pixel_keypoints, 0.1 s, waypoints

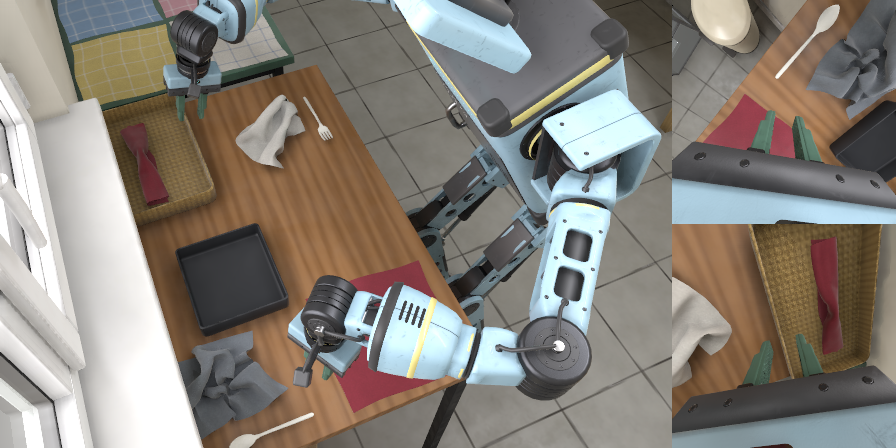R -321 -246 1416, -21 62 75, -90 18 -39, 33. L -28 242 1089, -10 59 80, -80 -53 29, 26. Base. Camera 1148, 0 -56 -83

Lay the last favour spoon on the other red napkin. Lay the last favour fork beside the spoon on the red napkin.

R387259510398320511375326513 L476689495461720496479749493 B500500500
